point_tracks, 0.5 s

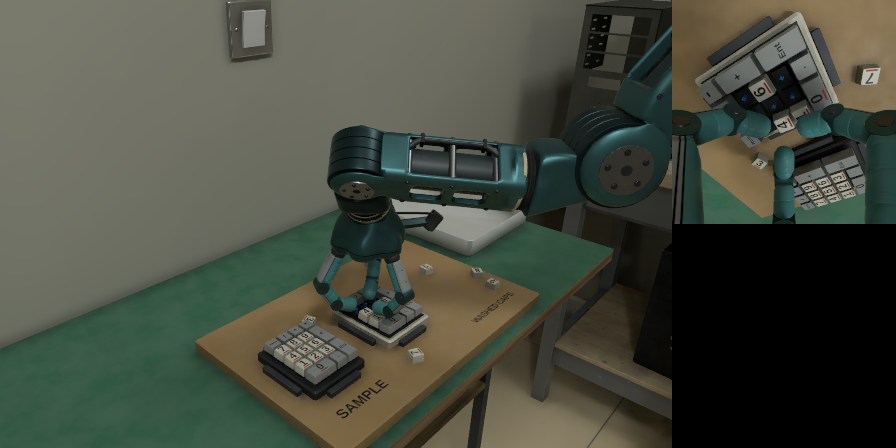R 41 114 781, 0 91 42, -23 41 -88, 27, tips 0 -22 136, 18 11 136, -19 11 136. Base. Camera 1350, 0 -91 -43
0: (367.5, 227.3, 0.730)
1: (368.3, 297.5, 0.802)
2: (361.9, 316.0, 0.761)
3: (0.000, -0.022, 0.136)
4: (0.018, 0.011, 0.136)
5: (-0.019, 0.011, 0.136)
base: (0.000, 0.000, 0.000)

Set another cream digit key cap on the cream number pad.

0: (391.4, 217.7, 0.743)
1: (375.9, 286.1, 0.816)
2: (355.7, 296.3, 0.781)
4: (0.019, 0.011, 0.136)
